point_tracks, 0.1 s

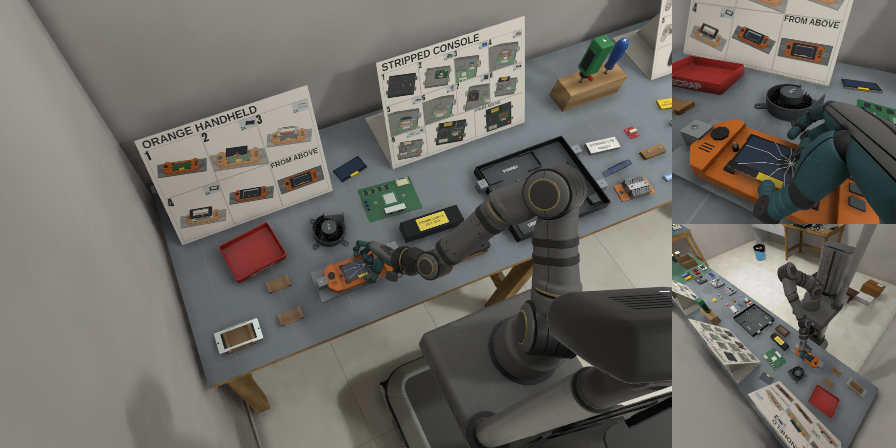R 58 106 1310, -58 57 58, -38 -82 42, 34, tips 13 7 93, 13 72 94, 5 36 62. Base. Camera 1244, -1 -46 -89
0: (389.7, 239.4, 1.240)
1: (363.0, 275.6, 1.298)
2: (354.2, 256.8, 1.321)
3: (0.013, 0.007, 0.093)
4: (0.013, 0.072, 0.094)
5: (0.005, 0.036, 0.062)
base: (0.000, 0.000, 0.000)

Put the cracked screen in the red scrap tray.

0: (389.6, 241.2, 1.250)
1: (363.1, 277.1, 1.309)
2: (354.4, 258.3, 1.332)
